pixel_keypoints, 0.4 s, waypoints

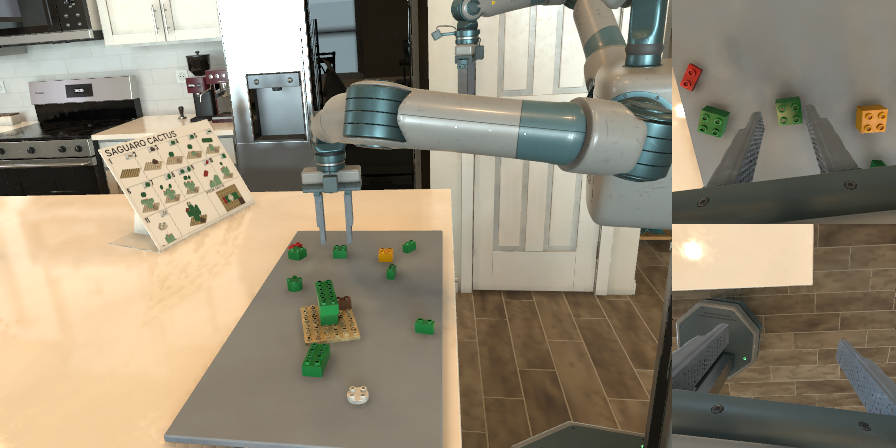R 376 -346 1609, 7 94 34, 36 -35 87, 128. L 1 32 1298, 7 94 34, 99 -4 -10, 49. Base. Camera 537, -7 -94 -35

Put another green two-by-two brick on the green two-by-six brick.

R629255500625326500632314500 L499462504517534504488536505 B500500500
